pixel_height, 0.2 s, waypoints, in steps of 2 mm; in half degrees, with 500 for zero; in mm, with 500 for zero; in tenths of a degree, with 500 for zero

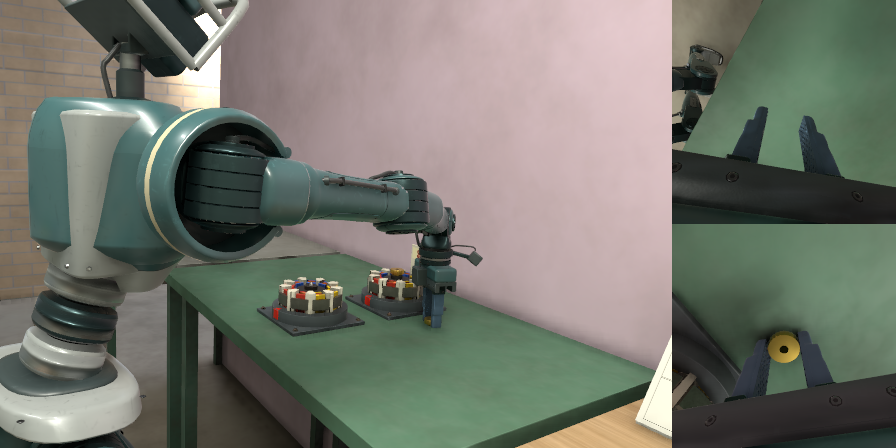R 222 372 1118, 2 100 0, 26 -1 -97, 31. L -249 255 1325, 0 100 0, 57 0 82, 35. Base. Camera 1206, 1 16 99, 100 -5 0

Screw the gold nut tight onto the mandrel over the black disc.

R431316419500498500469 L228235476 B500500500
